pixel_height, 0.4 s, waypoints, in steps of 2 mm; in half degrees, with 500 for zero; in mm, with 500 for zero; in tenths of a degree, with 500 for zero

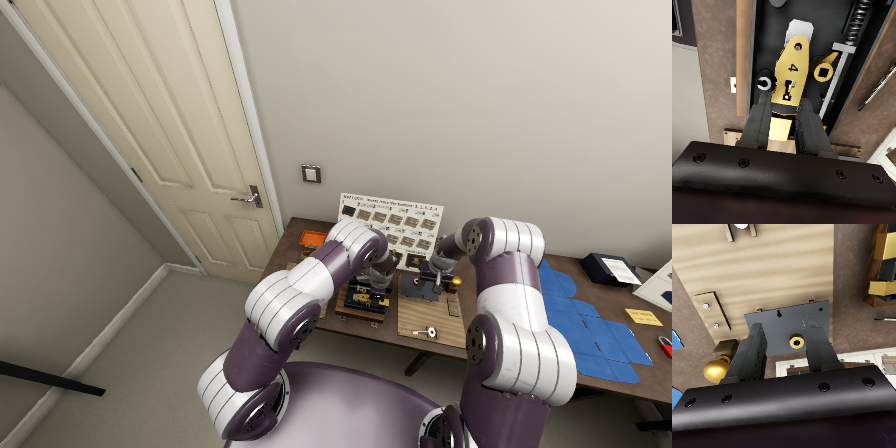R 327 727 411, 0 100 1, -98 0 20, 42. L 142 777 393, 0 100 0, 20 0 98, 29. Base. Camera 1748, 0 70 71, 100 0 0

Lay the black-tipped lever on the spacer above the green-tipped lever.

R426286511 L374298485500502500491 B500500501
